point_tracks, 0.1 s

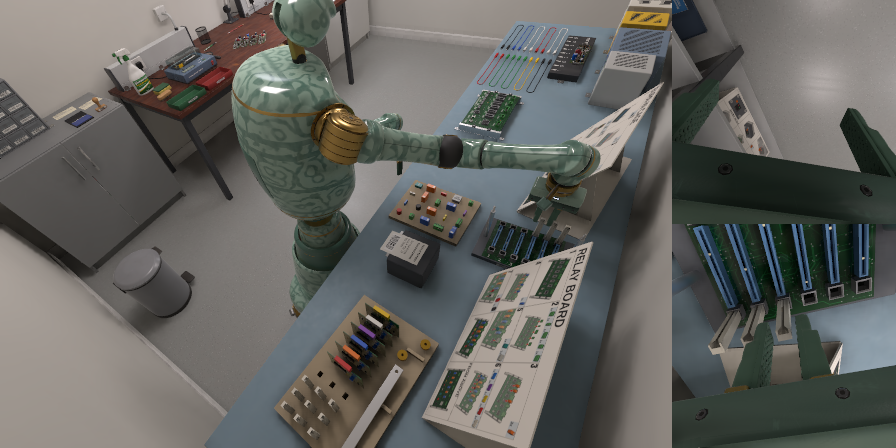R 564 -14 910, 15 62 77, -82 -35 44, 22. L 244 -259 1457, 15 62 77, -42 -66 62, 110. Base. Camera 1697, -15 -62 -77
0: (558.8, 186.8, 0.818)
1: (551.1, 220.7, 0.901)
2: (534.2, 215.4, 0.920)
10: (390.4, 141.0, 1.365)
11: (383.4, 155.4, 1.497)
12: (399.1, 171.8, 1.416)
base: (0.000, 0.000, 0.000)

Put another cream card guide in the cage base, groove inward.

0: (564.2, 175.5, 0.790)
1: (555.9, 211.4, 0.873)
2: (538.1, 206.5, 0.891)
